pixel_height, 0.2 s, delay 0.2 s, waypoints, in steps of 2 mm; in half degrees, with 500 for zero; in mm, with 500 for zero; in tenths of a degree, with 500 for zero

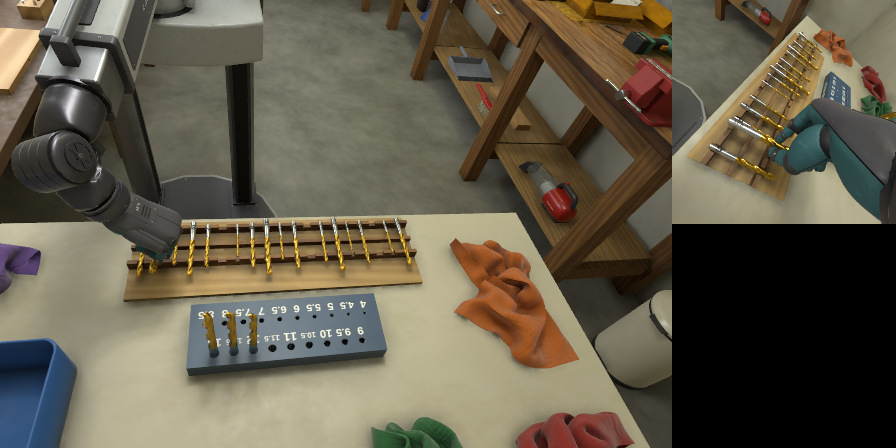R -220 598 420, -17 98 5, 98 16 10, 0, tips 21 37 123, 22 58 122, 6 29 74, -9 26 81, -17 28 71. Base. Camera 1468, 11 75 65, 99 -15 0

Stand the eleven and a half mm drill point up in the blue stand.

R185259450465511507501t500511496i499490497m500500500r500500500l500500500 B499501500
